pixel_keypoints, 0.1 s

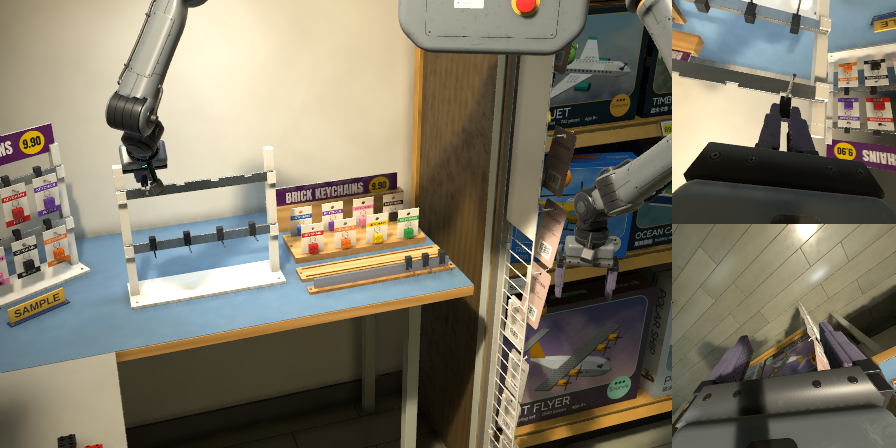R 537 146 1726, 1 90 43, -99 -6 16, 94. L -433 -112 1790, -21 33 92, -95 15 -27, 15. Base. Camera 992, -1 -90 -44

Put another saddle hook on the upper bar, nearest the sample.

L309395501304428503313426500 B500500500
